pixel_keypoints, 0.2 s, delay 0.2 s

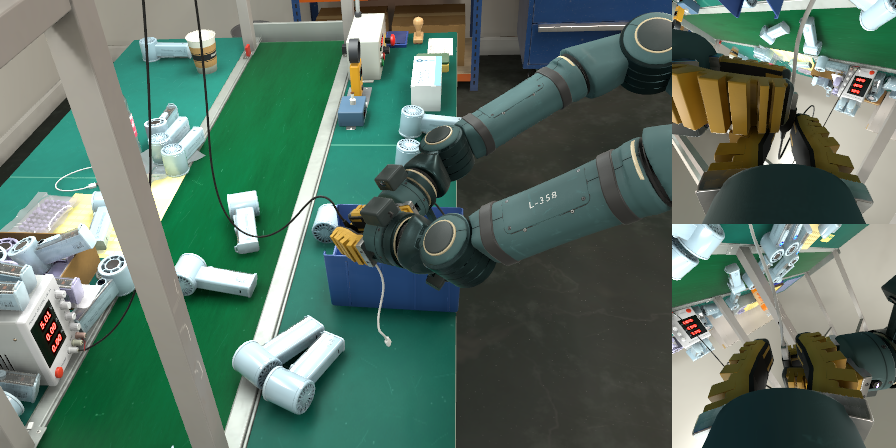R 47 26 962, -62 68 -39, 60 10 -79, 28. L 23 8 934, -60 -12 79, -64 67 -38, 14. Camera 1629, -8 -79 -61

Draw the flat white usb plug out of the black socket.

R576451496517531495537537498 L575525500510516501522497499
